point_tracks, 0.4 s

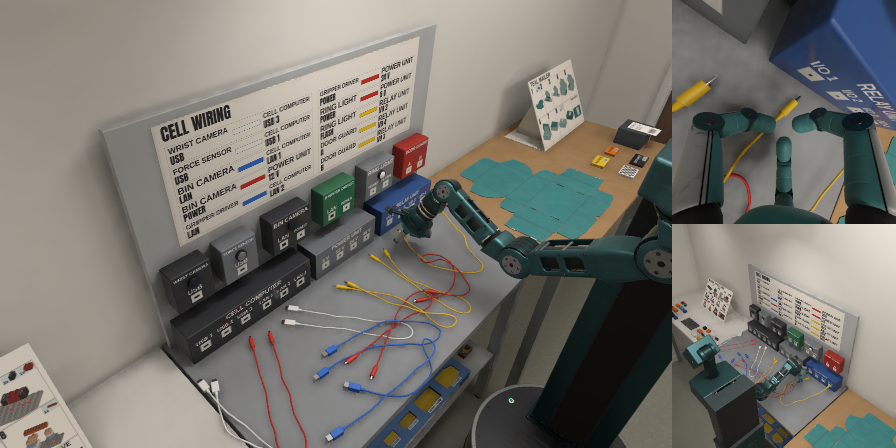R 223 27 1510, -17 33 93, 72 -61 35, 22, tips 0 -19 136, 17 10 137, -16 9 137. Base. Camera 976, 1 -79 -61
0: (417.0, 218.6, 1.399)
1: (400.3, 235.5, 1.503)
2: (409.0, 227.5, 1.518)
3: (0.000, -0.019, 0.136)
4: (0.017, 0.010, 0.137)
5: (-0.016, 0.009, 0.137)
base: (0.000, 0.000, 0.000)

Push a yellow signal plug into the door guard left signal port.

0: (414.5, 220.5, 1.426)
1: (397.9, 237.2, 1.529)
2: (406.1, 229.1, 1.544)
4: (0.017, 0.009, 0.137)
